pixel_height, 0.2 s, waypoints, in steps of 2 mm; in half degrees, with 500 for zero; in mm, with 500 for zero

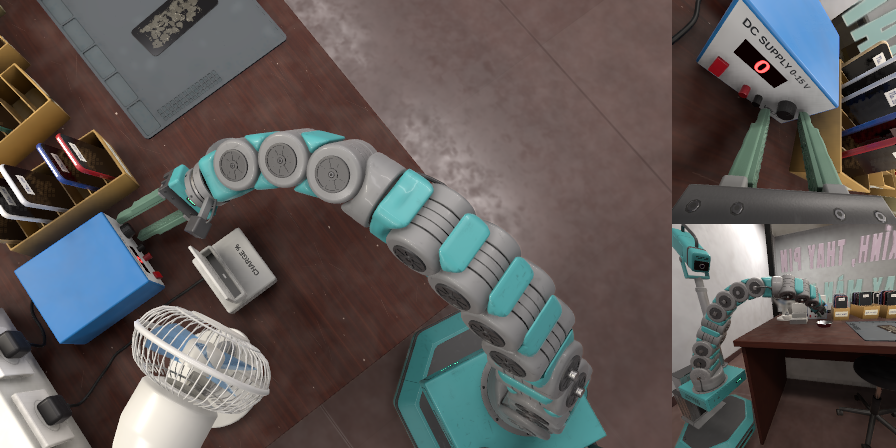R -304 903 188, -82 50 -28, -57 -67 48, 32. Camera 1694, 1 98 21, 100 -1 0

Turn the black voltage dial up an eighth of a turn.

R134224395500500500487
